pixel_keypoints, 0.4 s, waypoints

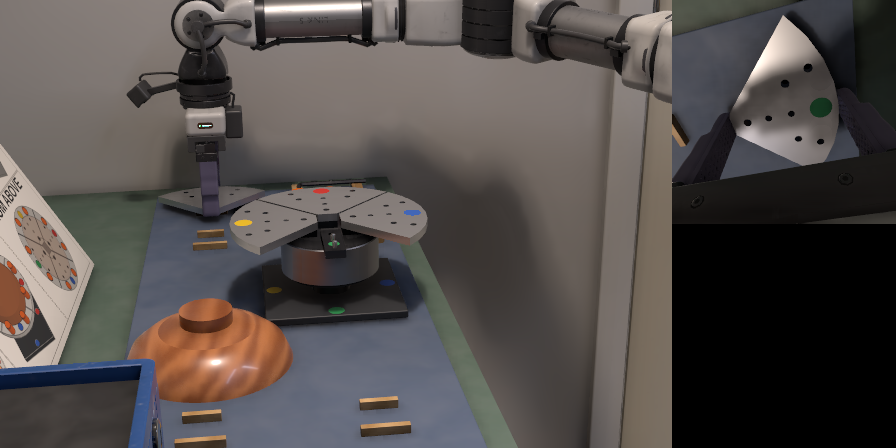R -162 -39 1317, 2 94 35, -10 -35 93, 87. Camera 446, -3 -94 -35

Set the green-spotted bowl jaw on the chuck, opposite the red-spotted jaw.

R370252473381409477371377471
